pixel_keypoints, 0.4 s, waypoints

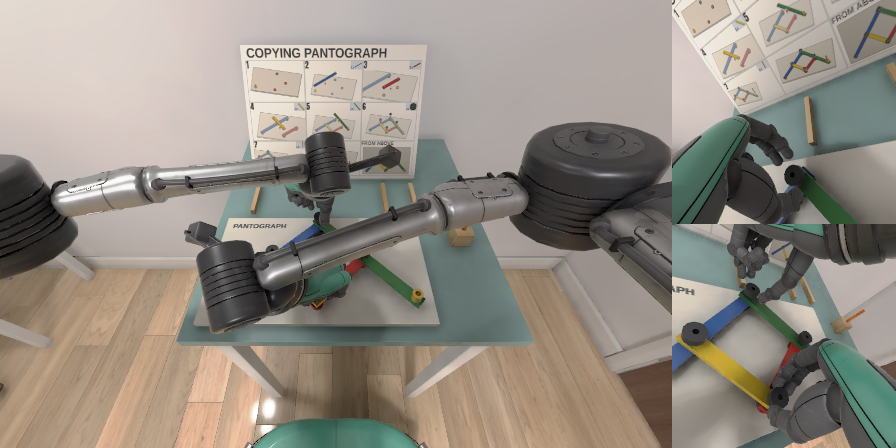R -34 112 446, 0 65 76, 64 -58 49, 17, tips 15 31 124, 23 62 125, 7 62 125, -11 43 56, -22 42 51. L -34 -24 546, 0 64 76, 36 71 -60, 34, tips 15 -23 124, 24 -71 125, 6 -72 125, -10 -40 66, -21 -39 60. Base. Head 0 40. Camera 473, 0 -64 -77

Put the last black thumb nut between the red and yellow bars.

R473538501474607510483593493t501515495i499493498m499494497r500499500l500500500 L479415516487501511478470516t500500500i500500500r500500500l501500499 B500500500
